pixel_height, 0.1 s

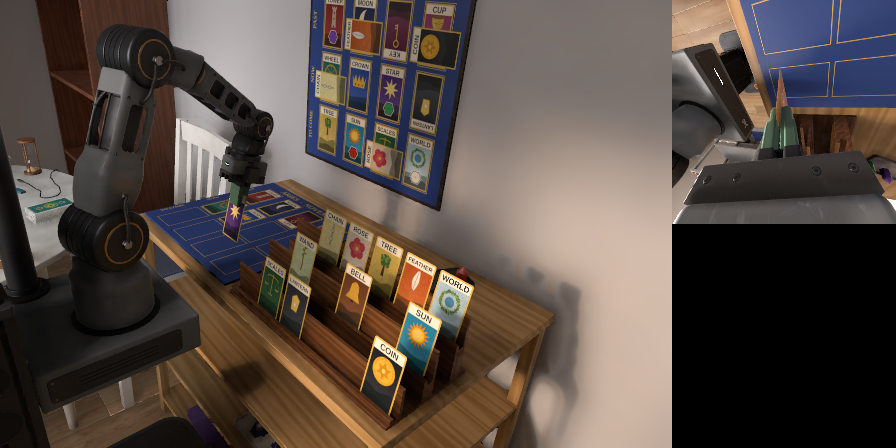R -209 472 1078, -19 97 -17, 73 25 64, 0. Base. Camera 635, 3 44 90, 100 -6 0

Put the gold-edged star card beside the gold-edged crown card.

R244196146496500506501 B500500500
